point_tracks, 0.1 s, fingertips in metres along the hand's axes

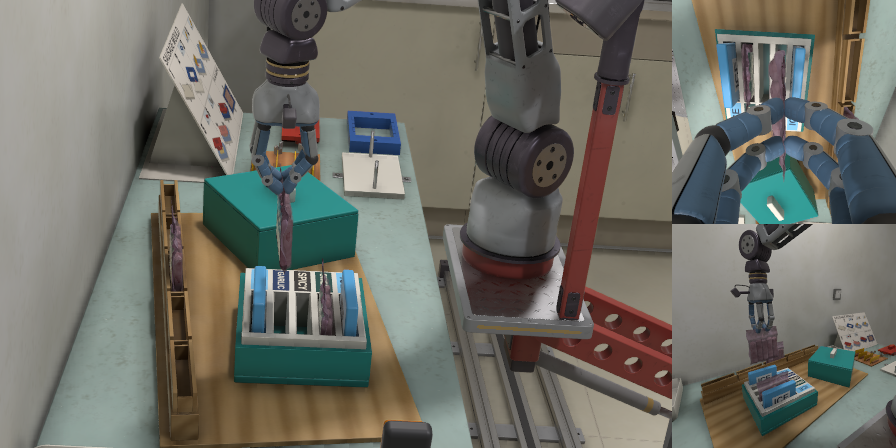R -77 -65 1606, -6 90 44, -99 -1 -13, 0, tips 19 -5 146, 18 7 146, -18 6 146, -18 -6 145. Base. Camera 946, 7 -90 -43
0: (285.0, 98.8, 1.554)
1: (288.2, 177.9, 1.608)
2: (274.3, 177.8, 1.605)
3 thumb: (0.019, -0.005, 0.146)
4 index: (0.018, 0.007, 0.146)
5 middle: (-0.018, 0.006, 0.146)
6 ring: (-0.018, -0.006, 0.145)
base: (0.000, 0.000, 0.000)

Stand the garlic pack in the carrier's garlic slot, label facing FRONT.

0: (284.3, 132.8, 1.578)
1: (287.7, 209.9, 1.631)
2: (273.8, 209.5, 1.630)
3 thumb: (0.019, 0.010, 0.138)
4 index: (0.018, -0.017, 0.134)
5 middle: (-0.018, -0.013, 0.135)
6 ring: (-0.018, 0.013, 0.135)
